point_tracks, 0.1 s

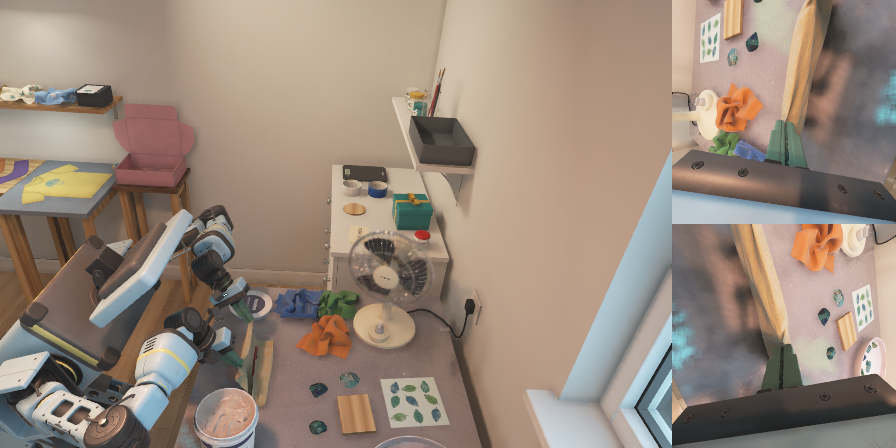R -271 381 1314, 53 63 56, 84 -45 -30, 2. L -268 286 1461, 53 81 26, -84 45 30, 2. Base. Camera 1129, 6 -85 -52
0: (206.5, 340.2, 1.246)
1: (233.4, 363.2, 1.317)
2: (239.6, 360.3, 1.310)
10: (224.1, 286.4, 1.429)
11: (244.5, 318.2, 1.464)
12: (250.0, 315.4, 1.458)
base: (0.000, 0.000, 0.000)

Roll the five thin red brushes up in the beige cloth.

0: (209.7, 340.1, 1.245)
1: (237.8, 362.4, 1.315)
2: (244.2, 359.2, 1.308)
10: (227.1, 286.1, 1.427)
11: (248.4, 317.5, 1.461)
12: (254.3, 314.4, 1.454)
